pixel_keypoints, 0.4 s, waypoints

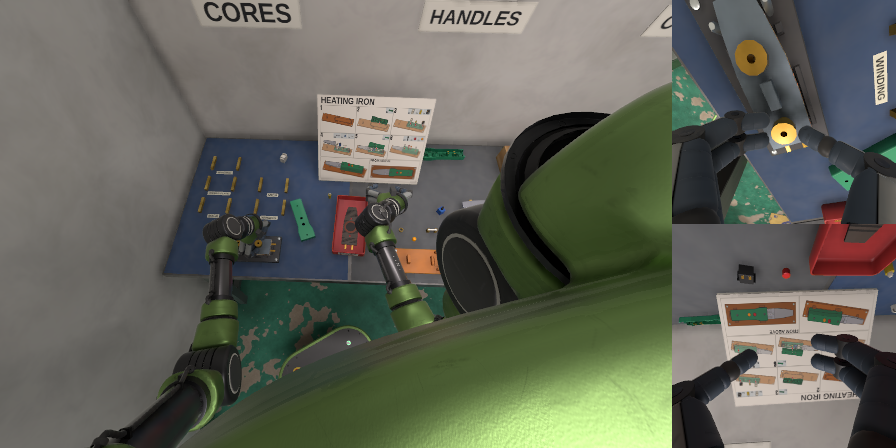R 166 -118 948, -1 -48 88, -100 3 1, 53, tips 0 -36 133, 12 35 134, -12 35 134. L -261 69 967, -1 47 88, 48 -77 42, 28, tips 0 23 130, 12 -22 131, -12 -22 130. Base. Head -28 63. Camera 945, 0 -45 -89

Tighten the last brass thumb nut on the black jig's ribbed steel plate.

R555468500561445500536446500t500499500i500499500m500500499 L414505500425519502420537500t500501500i500500500m500500500 B500500500
